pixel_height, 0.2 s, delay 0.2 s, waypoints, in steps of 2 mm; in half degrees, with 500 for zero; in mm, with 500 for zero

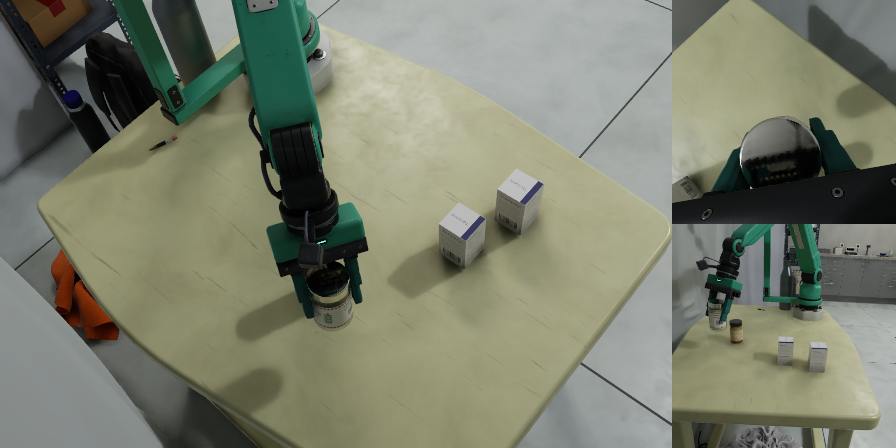R -108 812 427, 7 92 -38, -95 -5 -30, 54. Camera 1652, -10 83 55, 99 12 0

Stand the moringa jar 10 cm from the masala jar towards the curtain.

R268309400500518500482
